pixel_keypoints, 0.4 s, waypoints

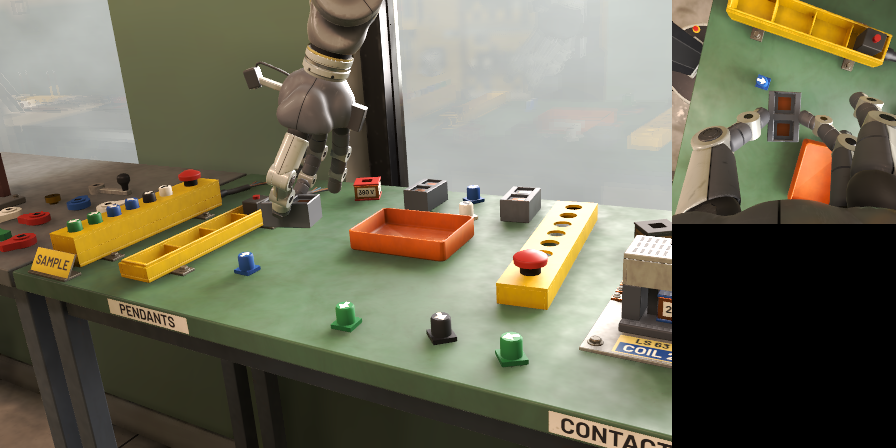R -60 -41 972, -26 85 46, 35 -37 86, 37, tips 0 -32 175, 30 94 176, 0 29 177, -30 94 176. Base. Camera 371, -10 -94 -32

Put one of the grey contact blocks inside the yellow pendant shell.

R446334514425453541448439516t500521493i500501500m500468488r500501500 B500500500
